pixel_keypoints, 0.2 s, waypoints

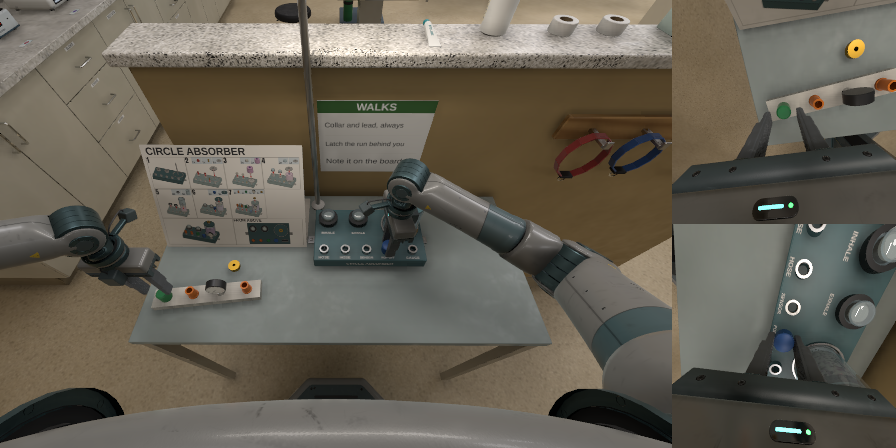R 146 61 788, 0 57 82, -11 -81 57, 35. L -447 160 705, 0 57 82, 100 0 0, 46. Base. Head 0 55. Camera 750, 0 -57 -82

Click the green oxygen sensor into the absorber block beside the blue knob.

R559494500553542503550520497 L291562500 B500500500
